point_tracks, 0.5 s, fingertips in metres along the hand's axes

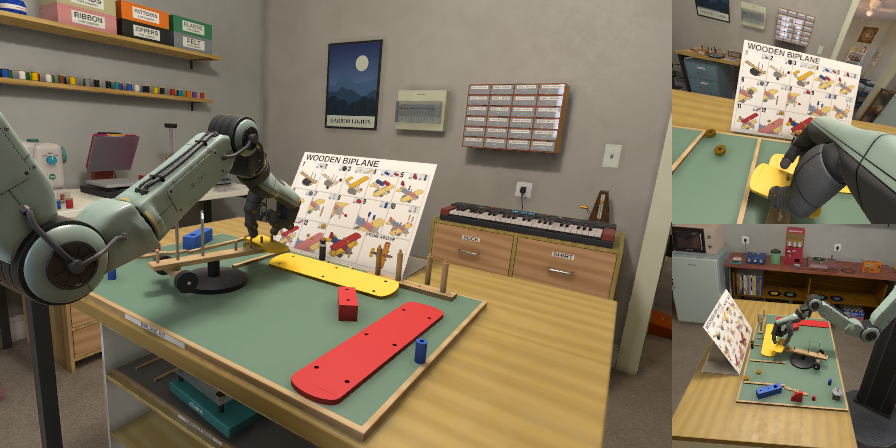R -158 12 941, -28 82 49, 79 -9 61, 17, tips 20 31 149, 20 82 150, 8 52 90, -14 48 80. Base. Camera 332, 5 -97 -22
0: (275.5, 181.5, 0.881)
1: (256.3, 229.4, 0.929)
2: (271.3, 227.7, 0.952)
3 thumb: (0.020, 0.031, 0.149)
4 index: (0.020, 0.082, 0.150)
5 middle: (0.008, 0.052, 0.090)
6 ring: (-0.014, 0.048, 0.080)
base: (0.000, 0.000, 0.000)

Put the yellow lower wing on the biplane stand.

0: (302.0, 173.3, 0.862)
1: (275.8, 223.4, 0.900)
2: (296.1, 220.0, 0.939)
3 thumb: (0.020, 0.018, 0.149)
4 index: (0.020, 0.095, 0.150)
5 middle: (0.008, 0.052, 0.089)
